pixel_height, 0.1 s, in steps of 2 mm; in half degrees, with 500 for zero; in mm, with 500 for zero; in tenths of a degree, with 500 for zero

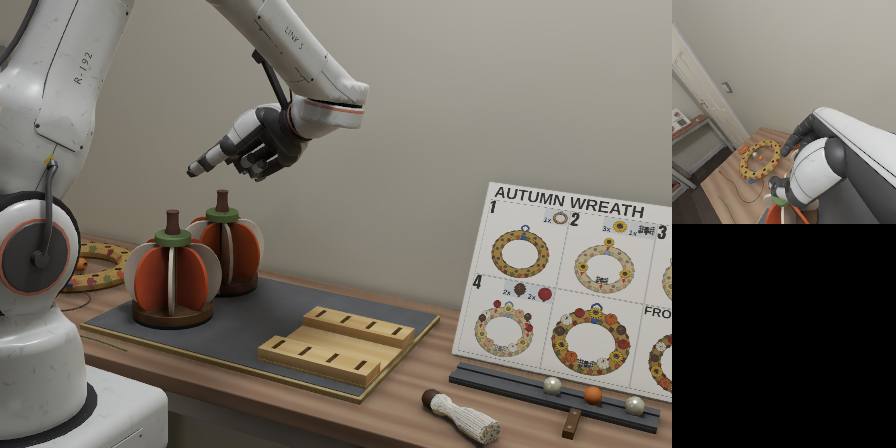R -201 282 1311, -81 58 8, 9 -1 100, 24, tips 21 35 176, 22 99 178, 9 62 105, -14 58 94, -31 56 84. Base. Camera 1365, 1 27 96, 100 -5 0

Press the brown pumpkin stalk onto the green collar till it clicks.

R203160543500500500501t500500500i500499500m500500500l500500500 B500500500
